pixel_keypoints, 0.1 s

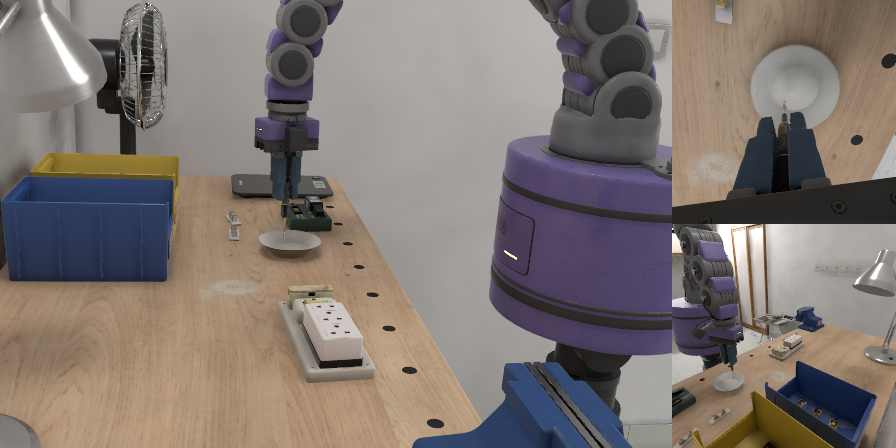R -86 -55 1284, -5 96 29, 88 -9 47, 14. Base. Camera 443, 6 -95 -29

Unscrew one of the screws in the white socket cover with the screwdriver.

R450349502441456503454454500 B500500500
